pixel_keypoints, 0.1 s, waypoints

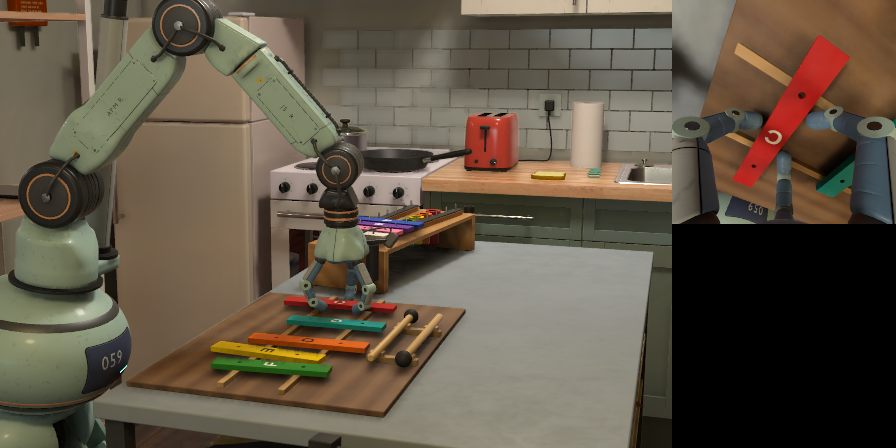R 12 146 1730, 2 97 23, -30 23 -93, 54, tips 0 -35 136, 30 18 136, -30 18 136. Base. Camera 483, -1 -98 -19

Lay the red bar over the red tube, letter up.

R505528500512616502500636499t500500500i500500501m500500500 B500499500
